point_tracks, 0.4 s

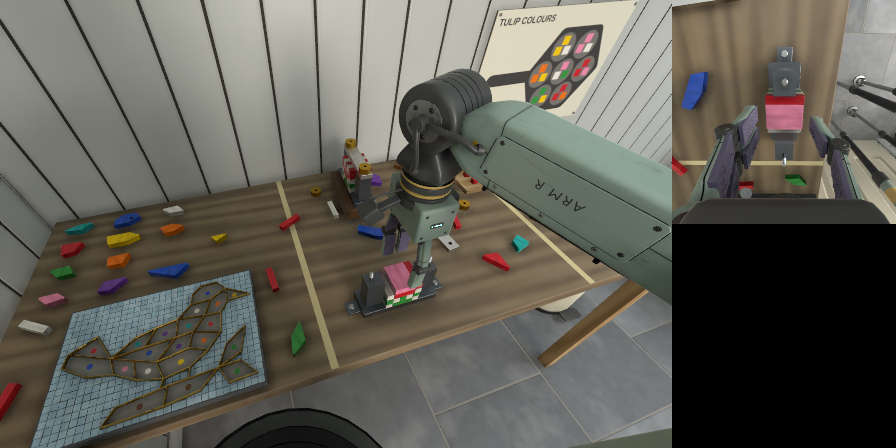R 109 58 486, 0 70 71, 30 68 -67, 59. Base. Camera 486, 0 -71 -71
0: (418.9, 203.0, 0.400)
1: (393.3, 241.9, 0.512)
2: (416.1, 279.9, 0.459)
base: (0.000, 0.000, 0.000)

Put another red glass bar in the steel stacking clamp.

0: (447.1, 160.8, 0.419)
1: (417.8, 206.7, 0.532)
2: (439.2, 240.0, 0.478)
